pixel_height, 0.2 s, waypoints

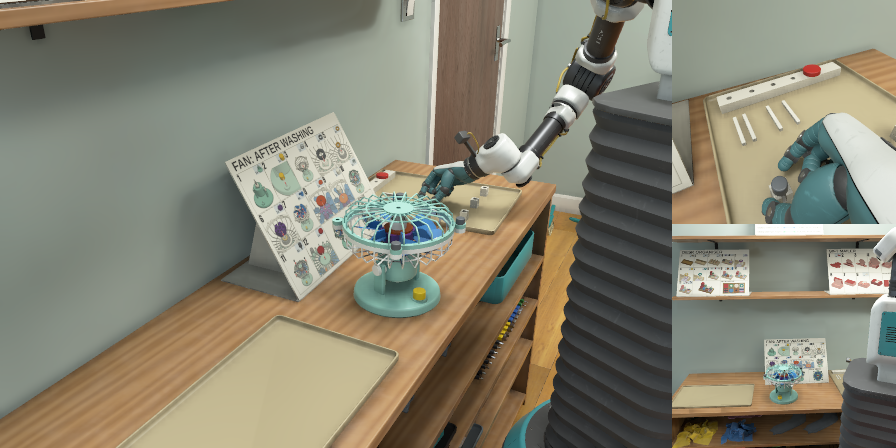R 214 591 1452, -60 77 -22, -34 0 94, 17, tips 15 23 124, 15 68 125, 6 43 70, -10 42 61, -21 39 55. Base. Camera 627, -1 41 91, 100 2 0

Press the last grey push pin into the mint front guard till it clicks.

R425200036501500498498t500501500i500499500m500500502r500498503l501499501 B500500500
